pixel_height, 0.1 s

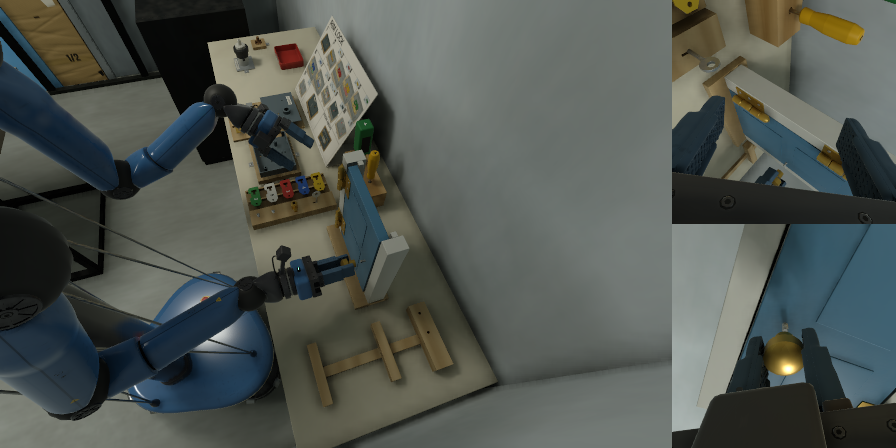R 46 692 293, 95 0 31, -25 54 80, 31. L -78 650 591, 81 53 -25, 55 -84 2, 94. Base. Camera 862, 3 86 50, 100 -3 0

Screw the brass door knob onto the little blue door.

R347264169500500500469 L298153213 B500500500
